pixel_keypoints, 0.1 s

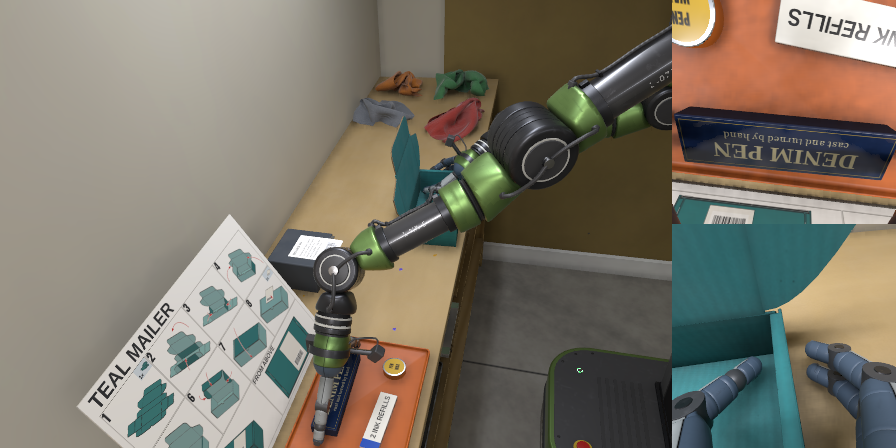R 247 -106 1472, -69 39 61, 32 -59 74, 39, tips 0 -29 145, 12 27 146, -12 28 147. L 0 291 985, 6 79 62, -27 61 -75, 126, tips 0 102 128, 12 -101 130, -12 -101 129. Base. Camera 1674, -10 -81 -58

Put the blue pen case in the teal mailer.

R632401496592442498596427494t500499499i500500500m500500499 L495680500487801500510698500t500501499i500498498m500499499 B500500500
